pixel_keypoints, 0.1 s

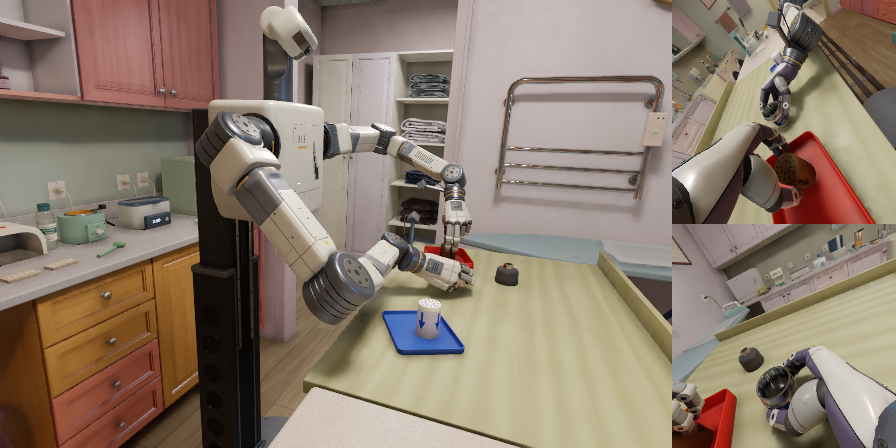R 323 138 1042, 55 35 76, 76 17 -63, 48, tips 16 15 124, 24 78 125, 7 78 125, -10 42 56, -22 42 51. L 345 65 1189, -3 97 24, 10 -23 97, 53, tips 16 -12 125, 24 -80 126, 6 -79 125, -10 -42 57, -22 -41 52. Base. Camera 1281, 3 -97 -23

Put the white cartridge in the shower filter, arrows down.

R603558500610572496628580505t503546483i498473493m498477493r500499500l501499500 L616466497609518501614529493t500505499i499494500m500495500r500501505l501501504 B500500500
